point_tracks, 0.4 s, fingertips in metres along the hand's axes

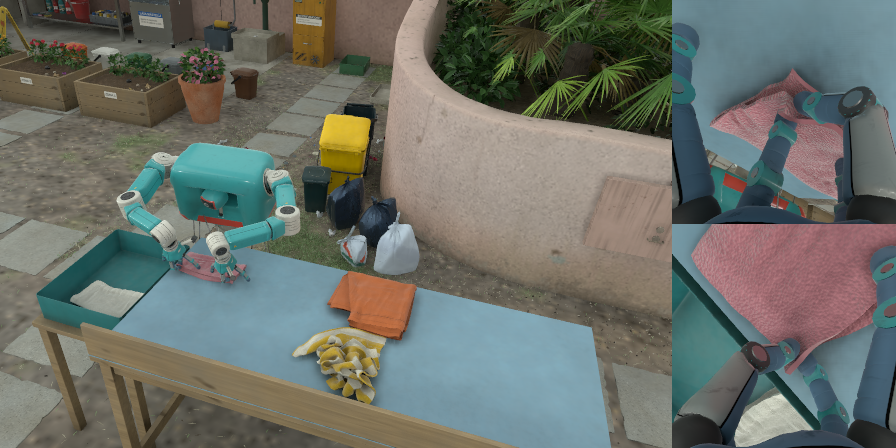R -615 155 2048, 6 58 81, -28 79 -55, 0, tips 0 7 119, 76 0 122, 0 18 121, -76 0 122. L -410 198 1998, 4 59 81, -28 78 -56, 0, tips 0 18 121, 75 0 122, 0 5 123, -75 0 122. Base. Camera 2095, 5 -84 -54
0: (170.5, 245.5, 1.951)
1: (181.3, 260.0, 2.053)
2: (179.0, 264.2, 2.042)
3 thumb: (0.000, 0.007, 0.119)
4 index: (0.076, 0.000, 0.122)
5 middle: (0.000, 0.018, 0.121)
6 ring: (-0.076, 0.000, 0.122)
10: (222.5, 257.5, 1.902)
11: (228.1, 276.2, 1.993)
12: (230.2, 271.9, 2.004)
13 thumb: (0.000, 0.018, 0.121)
14 index: (0.075, 0.000, 0.122)
15 middle: (0.000, 0.005, 0.123)
16 ring: (-0.075, 0.000, 0.122)
base: (0.000, 0.000, 0.000)

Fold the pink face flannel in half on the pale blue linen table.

0: (170.6, 244.9, 1.951)
1: (181.5, 259.4, 2.055)
2: (177.0, 267.2, 2.031)
3 thumb: (0.000, -0.016, 0.122)
4 index: (0.094, 0.000, 0.111)
5 middle: (0.000, 0.020, 0.123)
6 ring: (-0.094, 0.000, 0.111)
10: (222.8, 256.4, 1.903)
11: (226.5, 279.1, 1.982)
12: (230.8, 270.7, 2.007)
13 thumb: (0.000, 0.020, 0.123)
14 index: (0.094, 0.000, 0.110)
15 middle: (0.000, -0.019, 0.123)
16 ring: (-0.092, 0.000, 0.111)
